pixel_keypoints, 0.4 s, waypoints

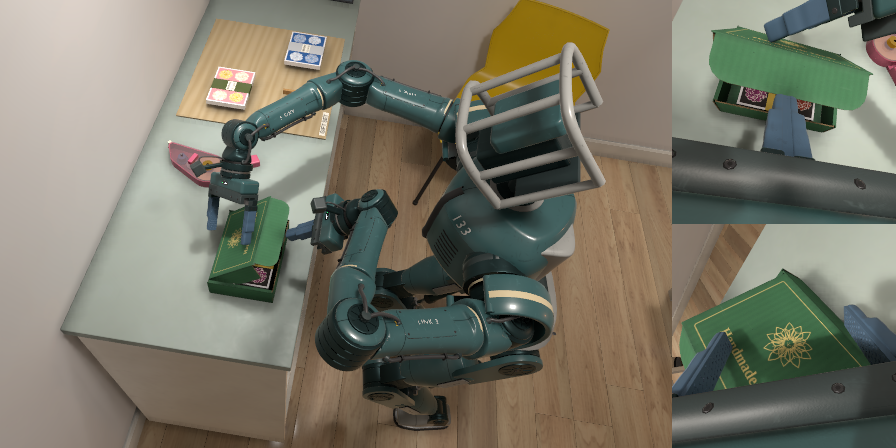R -232 16 1151, -16 97 20, -74 -25 63, 110. L -90 22 1115, -81 24 54, 12 -83 54, 0. Camera 1103, 9 -55 -83

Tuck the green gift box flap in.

R399428500411522500375499500 L497470511453484514452500511
